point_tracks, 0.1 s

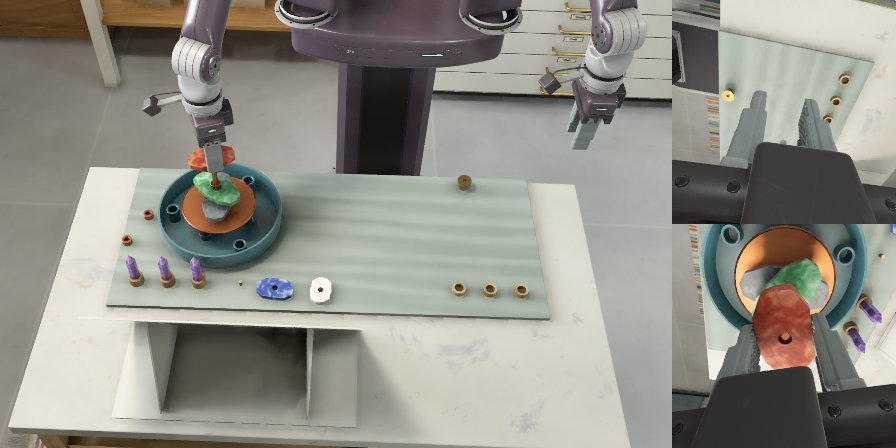R -230 -128 1393, -2 61 79, 32 75 -58, 48. L 426 -157 1325, -2 61 80, -2 80 -61, 31. Base. Camera 1972, 2 -62 -79
0: (202.9, 105.7, 1.298)
1: (206.5, 140.9, 1.412)
2: (214.7, 166.6, 1.373)
10: (597.4, 82.0, 1.230)
11: (579.9, 144.1, 1.310)
12: (574.8, 123.1, 1.341)
base: (0.000, 0.000, 0.000)

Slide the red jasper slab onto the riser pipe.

0: (204.6, 113.7, 1.314)
1: (208.4, 149.7, 1.425)
2: (215.6, 171.5, 1.392)
10: (597.5, 81.9, 1.230)
11: (579.9, 144.0, 1.310)
12: (574.8, 123.0, 1.341)
